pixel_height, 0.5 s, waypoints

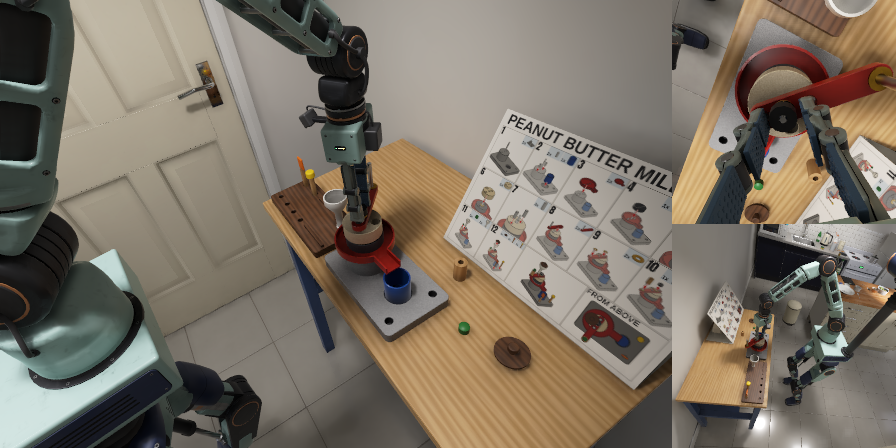R -26 455 554, 0 100 0, 32 0 95, 34. Base. Camera 640, -11 67 74, 99 16 0

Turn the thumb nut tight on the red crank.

R359205180500379500500 B499500500
